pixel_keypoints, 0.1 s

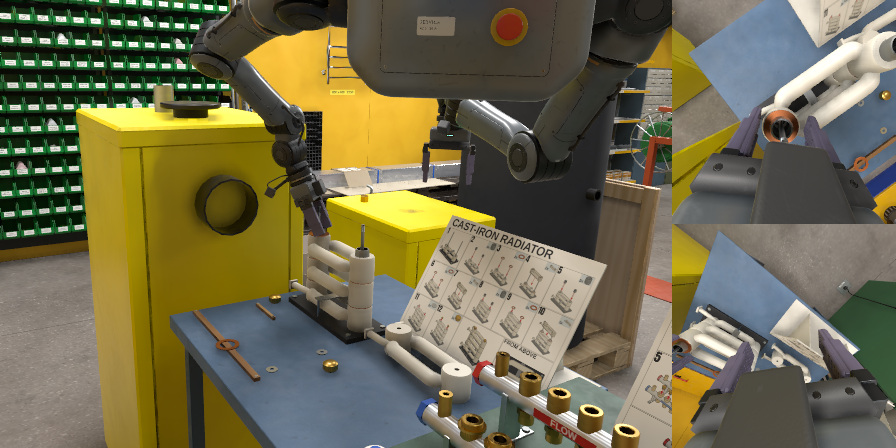R 273 -113 1468, -3 97 26, 98 7 -17, 94. L -36 8 1514, 39 91 14, -24 24 -94, 63. Base. Camera 608, 3 -97 -26

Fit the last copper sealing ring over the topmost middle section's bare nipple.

R613357500 L465416494479488491488476496 B500500500
